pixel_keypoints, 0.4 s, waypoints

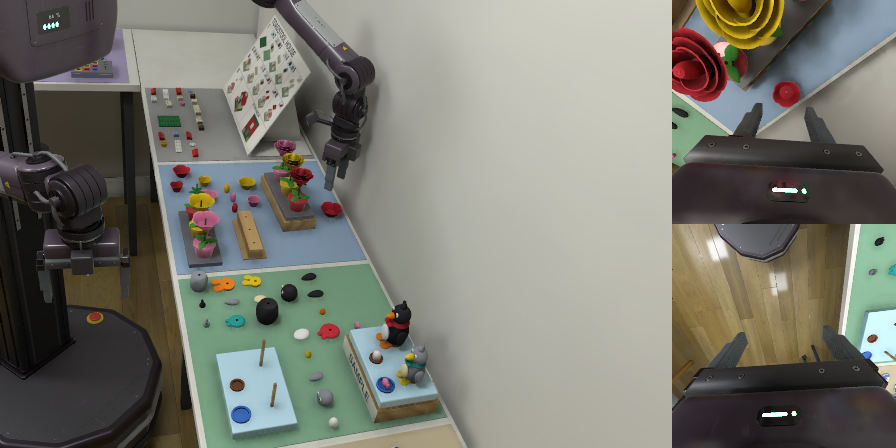R -422 114 1090, -16 79 59, 95 -3 30, 110. L -2 -112 1616, -17 79 59, 44 -47 76, 61. Base. Camera 975, 16 -79 -59

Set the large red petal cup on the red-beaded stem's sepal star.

R247517500 L506385513505435512491456512 B500500500
